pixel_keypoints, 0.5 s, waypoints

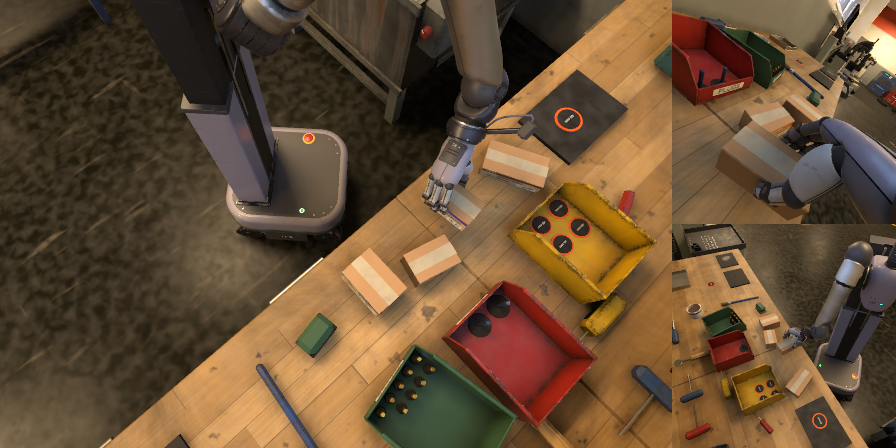R 214 -50 748, 21 54 82, -66 69 -28, 48, tips 12 10 104, 18 70 106, 3 71 105, -10 71 102. Camera 772, 0 -32 -95

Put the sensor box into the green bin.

R624551321631581348615622347t500529493i500483498m500490498r500495500
